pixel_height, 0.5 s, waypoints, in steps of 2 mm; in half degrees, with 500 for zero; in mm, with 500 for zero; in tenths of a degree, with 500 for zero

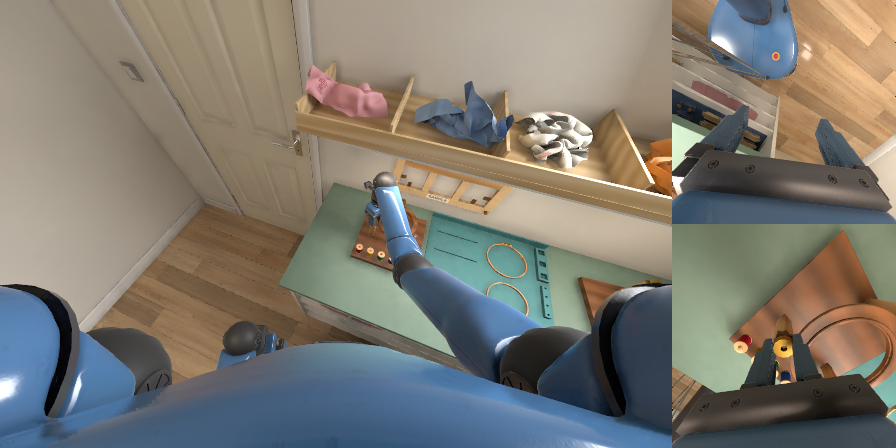R 161 772 521, 0 100 0, 79 0 61, 26. L -212 789 60, 0 100 0, -100 0 0, 94. Base. Camera 1735, 0 84 55, 100 0 0

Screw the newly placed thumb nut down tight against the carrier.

R374219482499543500491 L266346473 B500500500
